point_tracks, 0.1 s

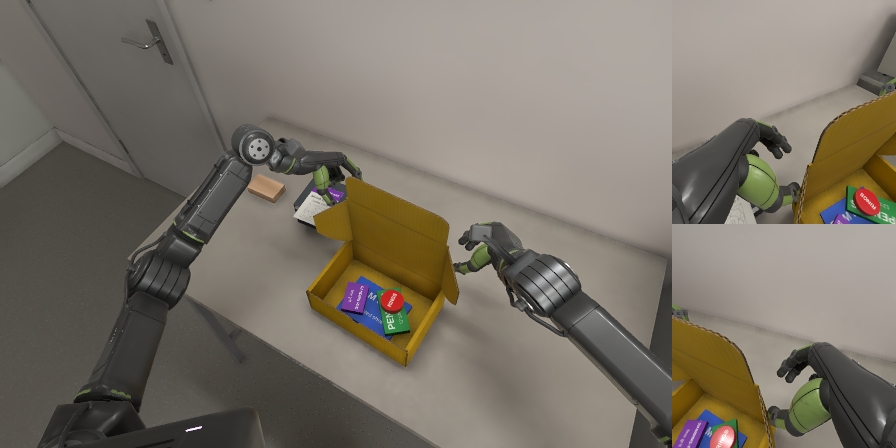R 228 55 773, -42 31 85, 48 -72 50, 40, tips 15 20 124, 23 74 125, 6 75 125, -10 40 66, -21 40 59. L 24 -53 878, 47 78 41, -68 62 -39, 40, tips 14 -19 124, 24 -75 126, 6 -74 125, -10 -40 66, -22 -39 59. Base. Camera 874, -9 -59 -80
0: (513.7, 234.6, 0.671)
1: (456.2, 266.6, 0.758)
2: (467.3, 241.3, 0.788)
3: (0.015, 0.020, 0.124)
4: (0.023, 0.074, 0.125)
5: (0.006, 0.075, 0.125)
6: (-0.010, 0.040, 0.066)
7: (-0.021, 0.040, 0.059)
10: (317.8, 146.8, 0.828)
11: (336.6, 206.0, 0.866)
12: (356.4, 188.4, 0.889)
13: (0.014, -0.019, 0.124)
14: (0.024, -0.075, 0.126)
15: (0.006, -0.074, 0.125)
16: (-0.010, -0.040, 0.066)
17: (-0.022, -0.039, 0.059)
base: (0.000, 0.000, 0.000)

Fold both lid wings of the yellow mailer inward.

0: (496.1, 238.3, 0.672)
1: (443.0, 269.0, 0.764)
2: (453.6, 241.8, 0.791)
3: (0.015, 0.019, 0.124)
7: (-0.022, 0.040, 0.059)
10: (319.3, 157.5, 0.814)
11: (339.7, 215.7, 0.857)
12: (360.5, 196.6, 0.875)
13: (0.015, -0.019, 0.124)
14: (0.024, -0.075, 0.125)
15: (0.006, -0.075, 0.125)
16: (-0.010, -0.041, 0.066)
17: (-0.021, -0.039, 0.059)
